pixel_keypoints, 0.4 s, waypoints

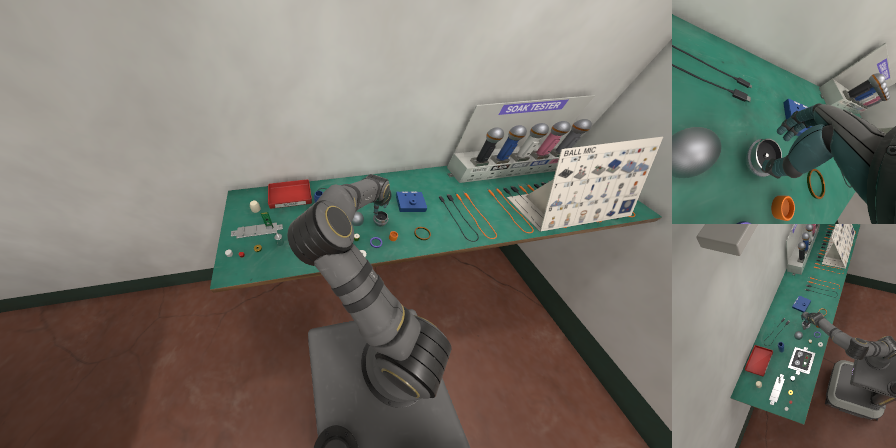R 163 -56 831, 0 63 78, 60 -62 50, 40, tips 13 13 105, 20 66 105, 5 66 105. Base. Camera 1469, 0 -63 -78

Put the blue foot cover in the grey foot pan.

R583420573569460574581454555t500500500i500500500m500500501 B500500500
